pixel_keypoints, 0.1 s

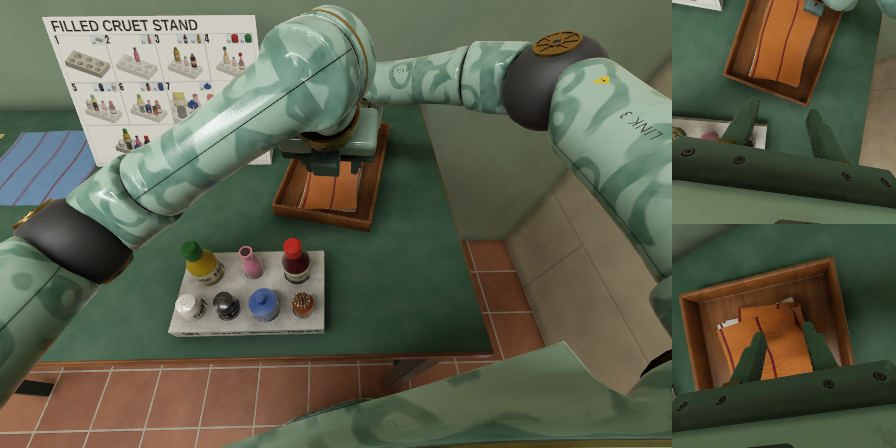R 47 -214 708, 11 8 99, 98 17 -12, 44. L -5 -89 443, 4 16 99, 100 6 -5, 56. Base. Head -15 56. Camera 1327, 0 -56 -83

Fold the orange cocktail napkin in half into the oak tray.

R518332490508364492534370491 B500500500
